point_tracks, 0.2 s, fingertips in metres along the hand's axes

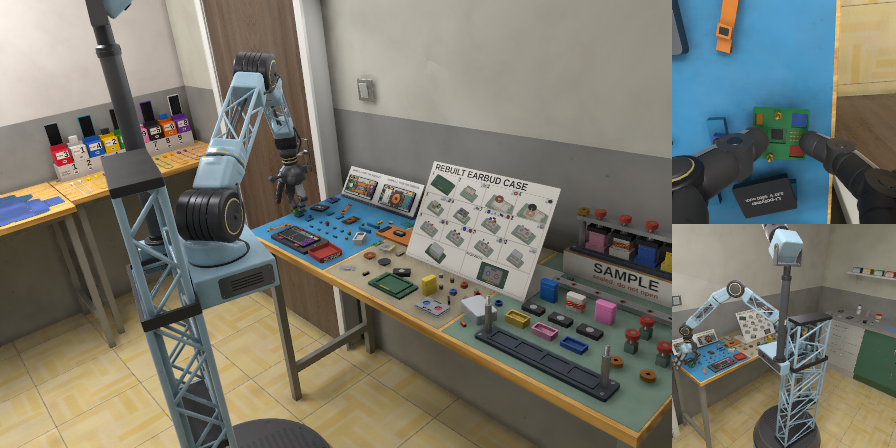R -155 -74 2186, 12 91 41, -53 -29 80, 26, tips 0 -25 176, 30 107 170, 0 24 178, -30 107 170. Camera 851, -12 -91 -41
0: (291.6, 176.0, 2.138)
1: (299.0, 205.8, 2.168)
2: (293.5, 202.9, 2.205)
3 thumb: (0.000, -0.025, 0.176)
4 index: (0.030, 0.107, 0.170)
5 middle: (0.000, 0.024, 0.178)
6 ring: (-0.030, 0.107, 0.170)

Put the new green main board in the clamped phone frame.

0: (288.9, 173.1, 2.093)
1: (295.6, 203.1, 2.130)
2: (291.8, 201.2, 2.153)
3 thumb: (0.000, -0.021, 0.174)
4 index: (0.030, 0.105, 0.171)
5 middle: (0.000, 0.017, 0.176)
6 ring: (-0.030, 0.105, 0.171)
